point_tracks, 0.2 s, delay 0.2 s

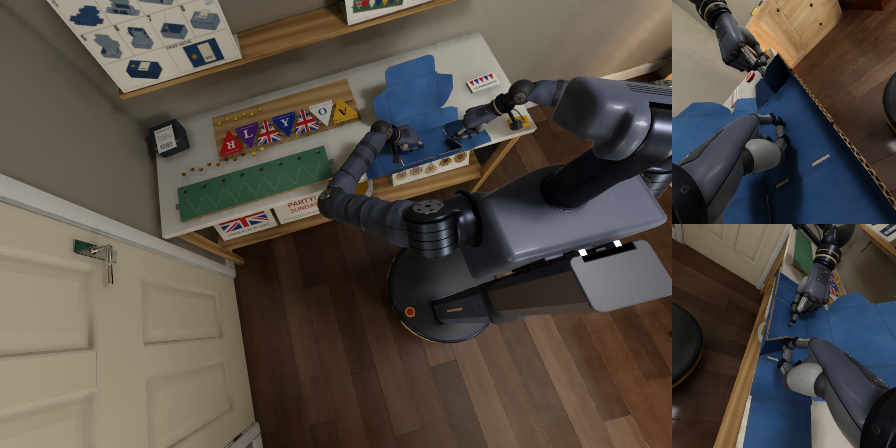R 499 -329 1124, 15 31 94, -99 4 14, 0, tips 33 78 94, 29 109 121, 6 40 64, -10 38 59, -22 38 55. L 272 -292 1177, 10 18 98, -94 34 3, 0, tips 32 -78 94, 29 -109 122, 6 -40 64, -10 -37 58, -22 -38 54. Base. Camera 1806, -10 -31 -94
0: (478.0, 114.0, 1.011)
1: (471.2, 134.8, 1.122)
2: (465.6, 135.2, 1.125)
3: (0.033, 0.078, 0.094)
4: (0.029, 0.109, 0.121)
5: (0.006, 0.040, 0.064)
6: (-0.010, 0.038, 0.059)
7: (-0.022, 0.038, 0.055)
10: (408.8, 134.0, 1.059)
11: (402.1, 149.4, 1.177)
12: (406.9, 147.6, 1.176)
13: (0.032, -0.078, 0.094)
14: (0.029, -0.109, 0.122)
15: (0.006, -0.040, 0.064)
16: (-0.010, -0.037, 0.058)
17: (-0.022, -0.038, 0.054)
base: (0.000, 0.000, 0.000)

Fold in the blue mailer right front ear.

0: (468.7, 124.6, 1.018)
1: (462.8, 143.8, 1.130)
2: (457.3, 144.7, 1.132)
4: (0.028, 0.112, 0.121)
6: (-0.010, 0.038, 0.058)
7: (-0.021, 0.038, 0.055)
10: (408.5, 136.0, 1.067)
11: (400.7, 151.5, 1.185)
12: (405.6, 149.9, 1.185)
13: (0.033, -0.078, 0.094)
14: (0.030, -0.094, 0.126)
